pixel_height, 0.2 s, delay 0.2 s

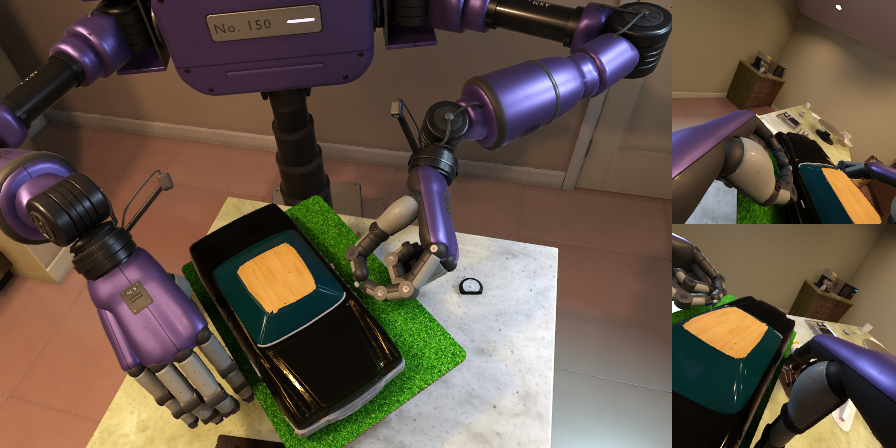R -291 827 450, 14 98 10, 56 1 -83, 168, tips 27 -19 216, 37 183 218, 7 183 219, -22 184 213, -49 181 180. L -27 763 524, -79 41 -46, -52 -3 86, 0, tips 29 -65 196, 31 -95 198, 11 -79 109, -18 -75 98, -39 -74 89. Camera 971, -7 75 66, 100 9 0

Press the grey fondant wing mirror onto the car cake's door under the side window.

R212350143t500500501i500500500m500500500r500500500l500500500 L357289204500500500500t501493497i501507497m500500500r500499500l501500500
